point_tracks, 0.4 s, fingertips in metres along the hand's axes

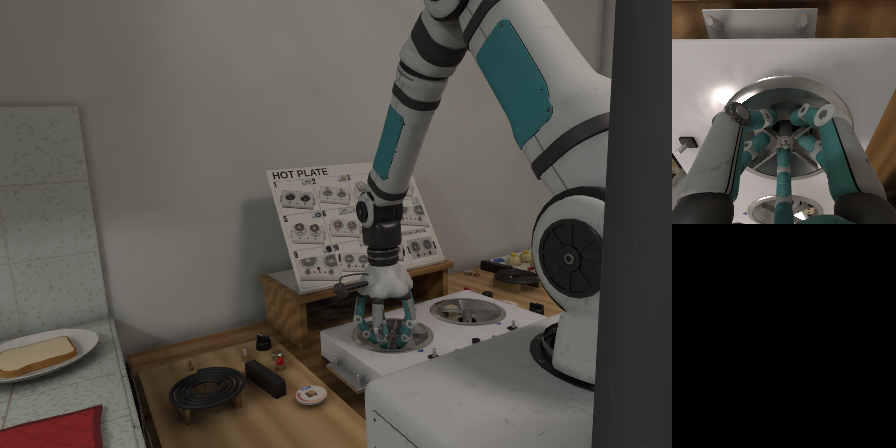R 103 218 876, 9 98 18, 41 -20 89, 39, tips 0 -27 146, 24 -8 146, 15 21 146, -17 24 146, -25 -8 146. Base. Camera 446, -5 -98 -18
0: (383.5, 275.9, 0.854)
1: (383.0, 341.5, 0.850)
2: (392.1, 328.7, 0.902)
3 thumb: (0.000, -0.027, 0.146)
4 index: (0.024, -0.008, 0.146)
5 middle: (0.015, 0.021, 0.146)
6 ring: (-0.017, 0.024, 0.146)
7 little: (-0.025, -0.008, 0.146)
base: (0.000, 0.000, 0.000)

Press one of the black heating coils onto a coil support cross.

0: (383.1, 270.4, 0.852)
1: (382.3, 336.5, 0.846)
2: (391.9, 323.2, 0.902)
3 thumb: (0.000, -0.031, 0.146)
4 index: (0.029, -0.009, 0.146)
5 middle: (0.018, 0.025, 0.146)
6 ring: (-0.018, 0.025, 0.146)
7 little: (-0.029, -0.010, 0.146)
